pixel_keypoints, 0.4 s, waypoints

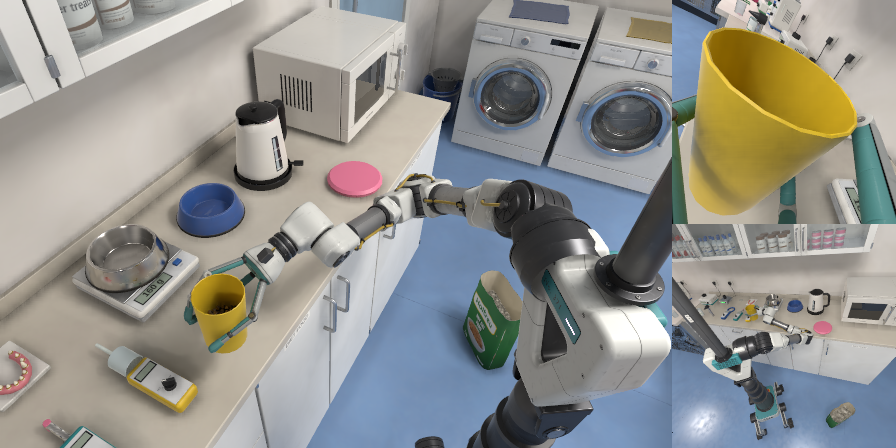R -266 184 880, -72 63 -30, -67 -52 53, 48, tips 0 -69 201, 13 7 198, 0 7 198. Base. Camera 1798, 1 -73 -68

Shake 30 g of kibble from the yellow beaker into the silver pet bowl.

R378512491332585503319558490t500517502i502497500m507481494 B500500500
